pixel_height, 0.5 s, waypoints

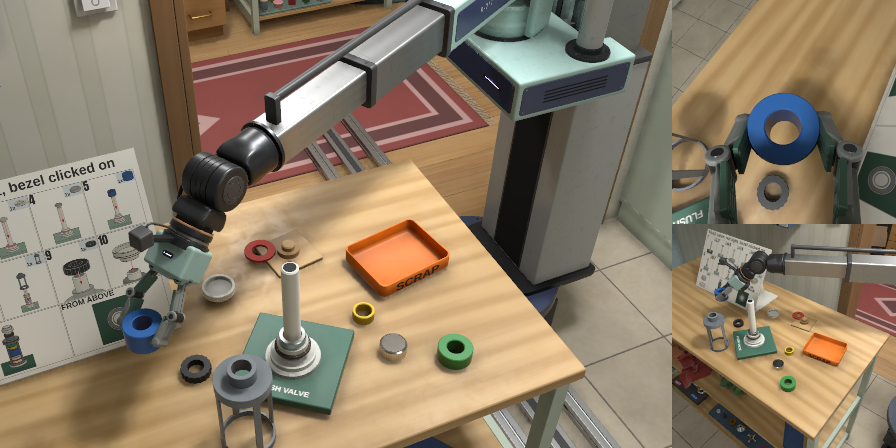R -261 876 771, -43 67 -61, -82 0 58, 53. Camera 1021, 1 66 75, 100 -1 0

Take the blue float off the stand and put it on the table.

R149377034500504500492
